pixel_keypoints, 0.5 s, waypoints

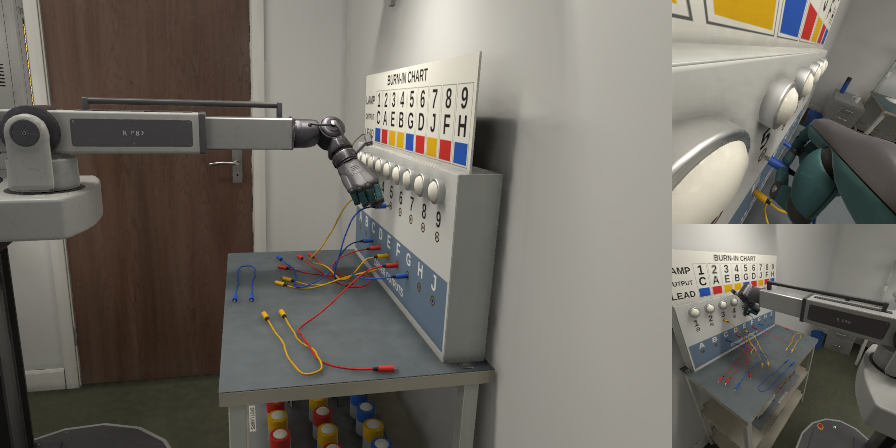R 103 -36 1222, 36 87 33, 29 23 -93, 0, tips 19 38 104, 19 57 103, 7 32 70, -8 29 63, -17 31 56. Base. Camera 469, 2 -97 -23

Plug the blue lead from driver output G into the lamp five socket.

R527411501541476503545479498t501511493i501494497m500500500r499500499l501500500 B500500500
